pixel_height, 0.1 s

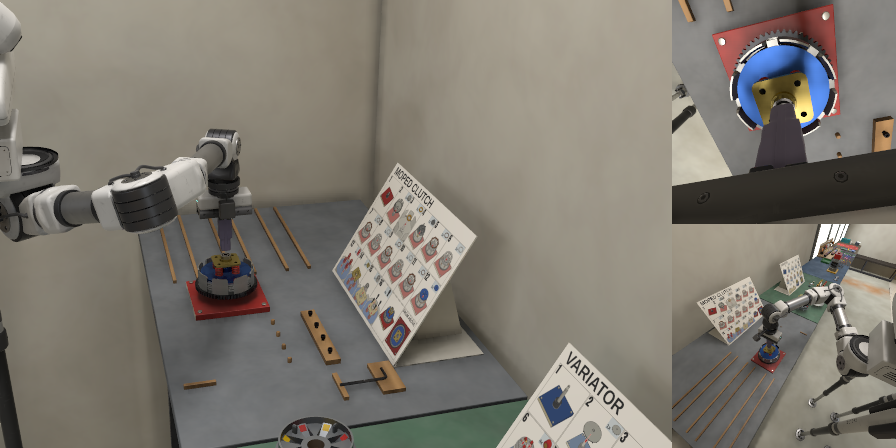R -219 769 1640, 0 100 0, 95 0 30, 0. Base. Camera 903, 1 40 92, 100 -3 0

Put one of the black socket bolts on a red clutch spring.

R227242138500497500501 B500500500
